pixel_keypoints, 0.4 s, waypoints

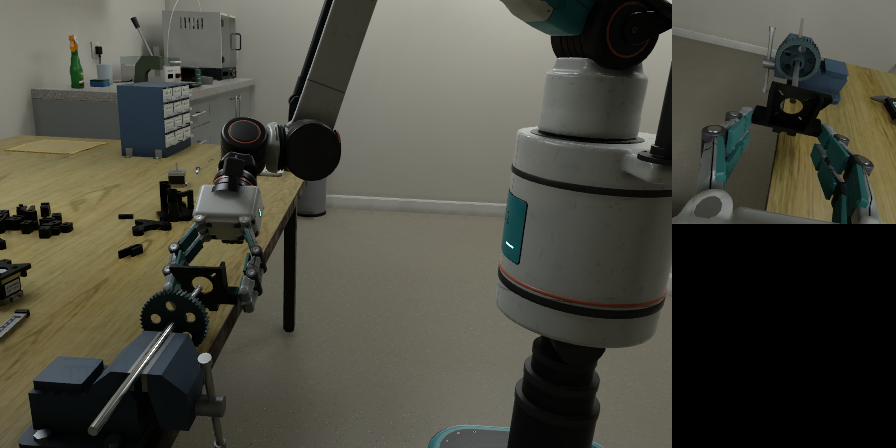R -158 86 699, -7 80 -59, -100 -3 7, 81. Camera 362, 4 -95 -30

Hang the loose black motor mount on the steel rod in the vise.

R383529448400643422322638421
